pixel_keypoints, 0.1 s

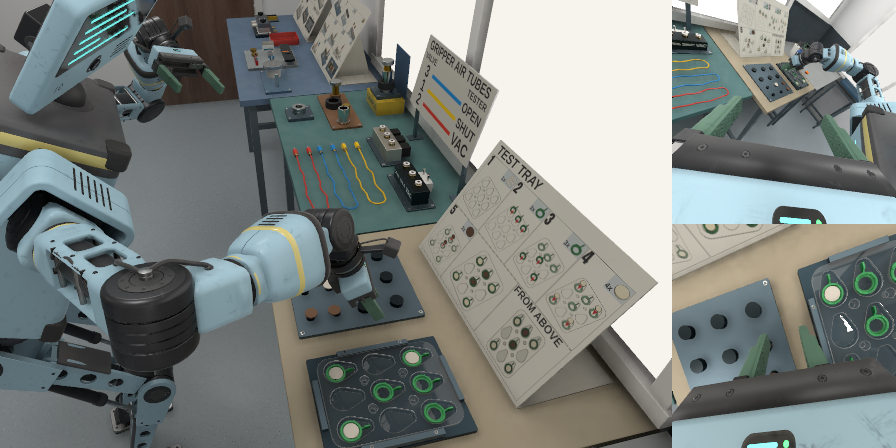R 72 148 886, 42 67 61, 13 62 -77, 42. L -313 -313 1082, 65 70 -31, -58 19 -79, 110. Base. Camera 735, 0 -78 -63

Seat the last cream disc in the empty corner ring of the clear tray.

R492537537515578535521611537 L335249500 B500500500
